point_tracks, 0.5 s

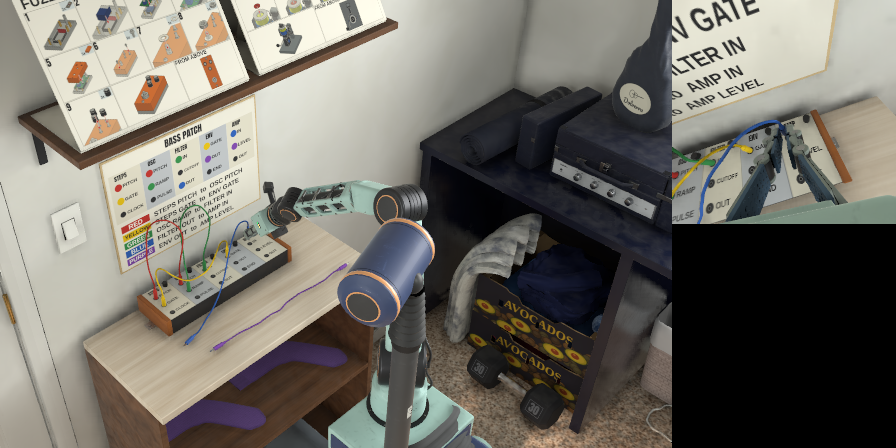R -234 23 2268, -46 25 85, 76 -39 53, 9. Base. Camera 1532, 1 -78 -62
0: (267.7, 220.2, 2.166)
1: (246.5, 233.3, 2.261)
2: (255.0, 229.2, 2.276)
base: (0.000, 0.000, 0.000)

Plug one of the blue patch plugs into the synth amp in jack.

0: (268.7, 222.7, 2.173)
1: (248.5, 235.1, 2.269)
2: (254.4, 232.3, 2.280)
